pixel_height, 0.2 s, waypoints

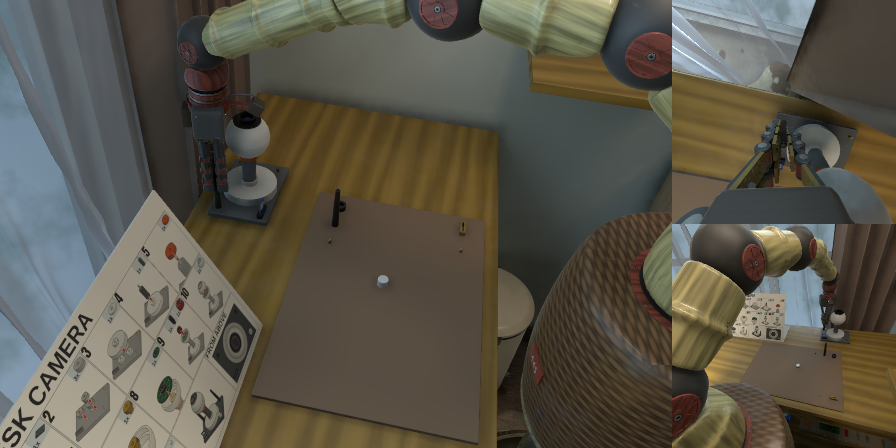R -178 745 880, 0 100 0, -6 0 100, 8. Camera 829, 4 69 72, 100 -6 0

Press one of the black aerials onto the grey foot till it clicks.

R215181079500500500492
